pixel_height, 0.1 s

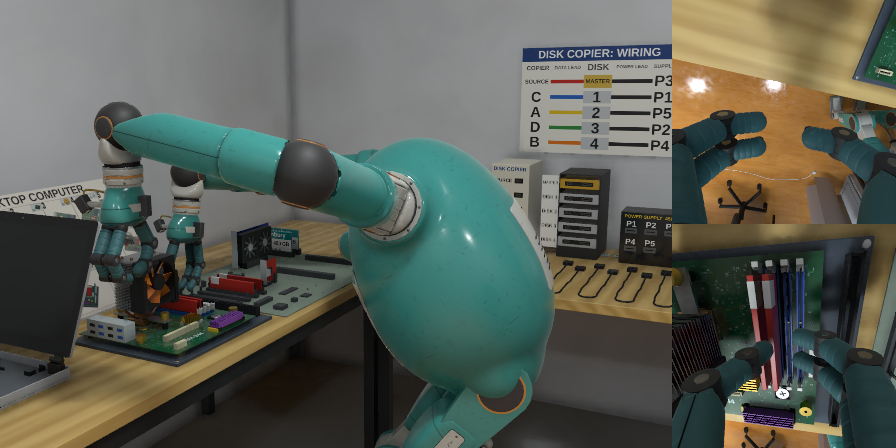R -330 428 1546, -8 99 -15, 47 17 87, 16, tips 0 -18 147, 12 15 147, -12 15 147. L -319 306 1128, 0 100 0, 33 0 95, 27, tips 0 23 129, 12 -21 130, -12 -22 130. Base. Camera 500, 0 19 98, 100 1 0

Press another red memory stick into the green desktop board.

R180282074500500500498t500501499i500500500m500500500 L129279195500500500501t500500500i500500500m500500500 B500500500
